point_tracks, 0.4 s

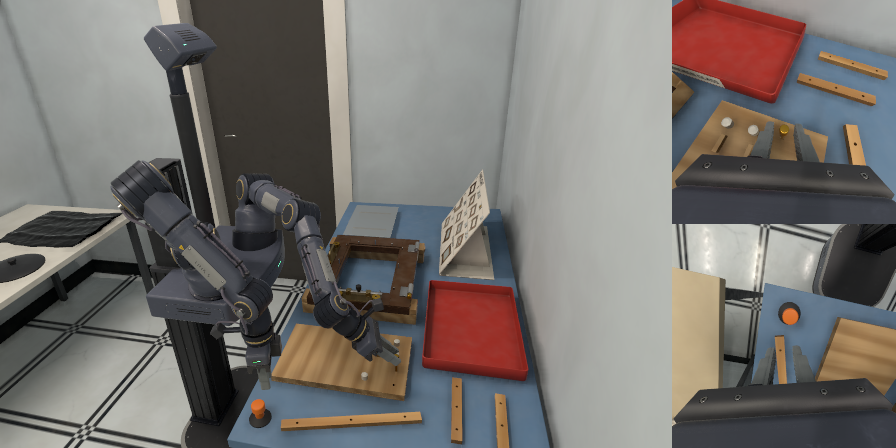R -161 355 1006, 6 89 45, -5 -45 89, 24. L 153 346 1152, 74 59 32, 3 45 -89, 28. Base. Camera 907, -5 -89 -45
0: (257.9, 337.2, 0.952)
1: (264.2, 385.1, 0.986)
2: (265.9, 370.4, 1.026)
10: (360.2, 331.1, 1.114)
11: (394.6, 361.1, 1.131)
12: (391.9, 348.1, 1.174)
base: (0.000, 0.000, 0.000)

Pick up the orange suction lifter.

10: (360.2, 331.1, 1.114)
11: (393.8, 357.2, 1.143)
12: (392.7, 351.7, 1.161)
